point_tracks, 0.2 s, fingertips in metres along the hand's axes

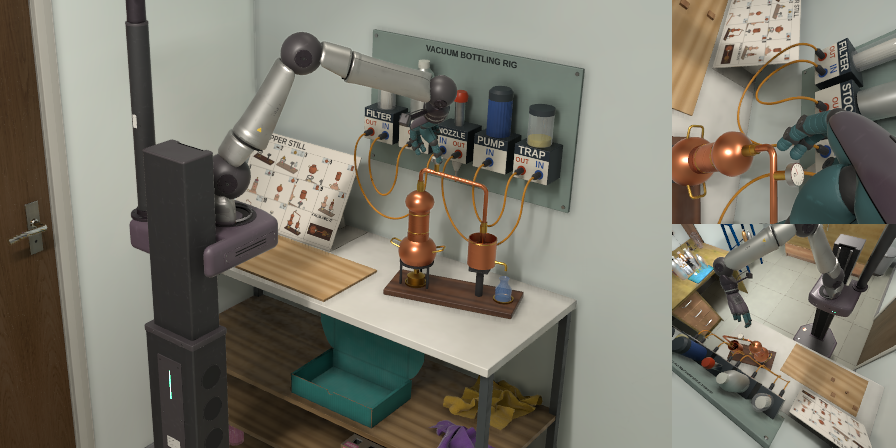R 241 -182 2713, 27 82 51, -48 -35 80, 70, tips 15 4 125, 24 89 126, 6 89 125, -10 40 66, -21 39 60. Base. Camera 1354, 1 -92 -40
0: (417.6, 112.3, 2.652)
1: (438.0, 157.9, 2.677)
2: (418.7, 147.7, 2.749)
3 thumb: (0.015, 0.004, 0.125)
4 index: (0.024, 0.089, 0.126)
5 middle: (0.006, 0.089, 0.125)
6 ring: (-0.010, 0.040, 0.066)
7 little: (-0.021, 0.039, 0.060)
base: (0.000, 0.000, 0.000)

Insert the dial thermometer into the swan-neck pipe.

0: (412.2, 117.3, 2.623)
1: (431.3, 164.6, 2.639)
2: (417.2, 153.3, 2.718)
3 thumb: (0.015, 0.003, 0.124)
5 middle: (0.006, 0.090, 0.125)
6 ring: (-0.010, 0.040, 0.065)
7 little: (-0.022, 0.039, 0.060)
